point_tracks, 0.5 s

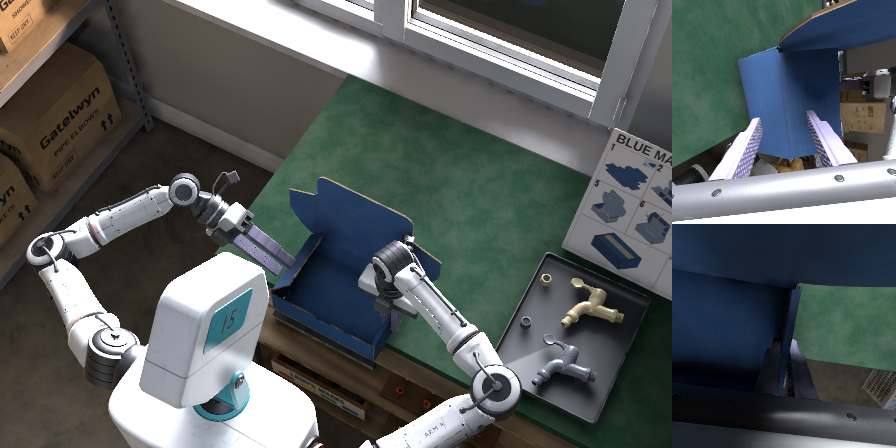R 115 205 1949, 4 52 85, 86 41 -29, 9. L -114 87 1983, 76 61 22, 43 -23 -87, 64. Base. Camera 2549, -3 -52 -85
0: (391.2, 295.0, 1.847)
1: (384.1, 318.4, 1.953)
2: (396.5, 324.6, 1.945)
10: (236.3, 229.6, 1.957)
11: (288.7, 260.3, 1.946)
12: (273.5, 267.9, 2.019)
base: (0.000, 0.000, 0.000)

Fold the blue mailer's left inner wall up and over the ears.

0: (389.9, 295.5, 1.847)
1: (383.8, 319.4, 1.953)
2: (394.3, 324.5, 1.946)
10: (243.3, 228.9, 1.951)
11: (295.7, 260.0, 1.940)
12: (279.9, 267.7, 2.014)
